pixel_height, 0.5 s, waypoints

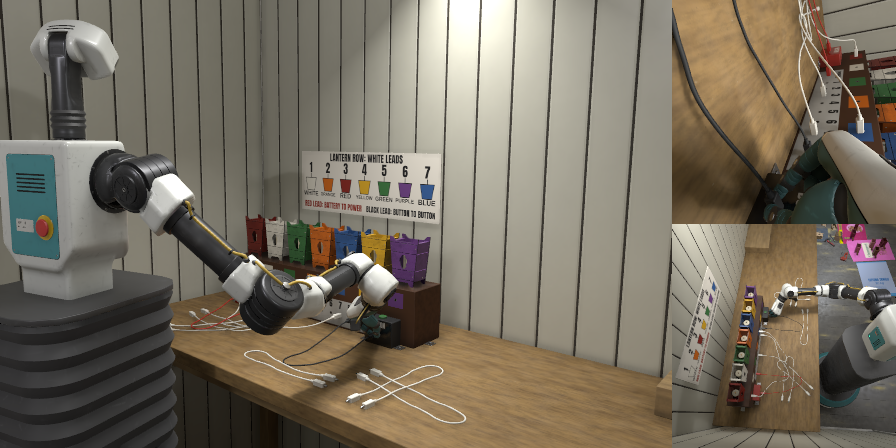R 96 489 1463, 42 77 47, -74 0 67, 2, tips 18 35 124, 17 57 126, 7 46 62, -10 43 56, -22 42 51. Base. Camera 530, 0 14 99, 100 0 0

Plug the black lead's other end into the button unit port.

R371329048500500500512t498492500i499509499m500497507r500498506l500498505 B500500500
